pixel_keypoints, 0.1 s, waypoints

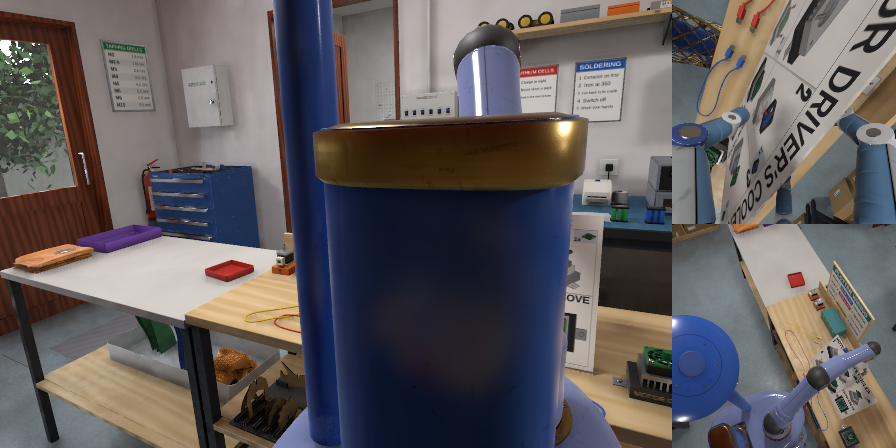R 344 10 955, -2 100 9, 51 -7 86, 88, tips 0 -52 146, 45 26 147, -45 26 147. Base. Camera 485, -6 -97 -24

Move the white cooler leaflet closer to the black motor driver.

R655425500647508504656503497t500504500i497498500m503497500 B500500500
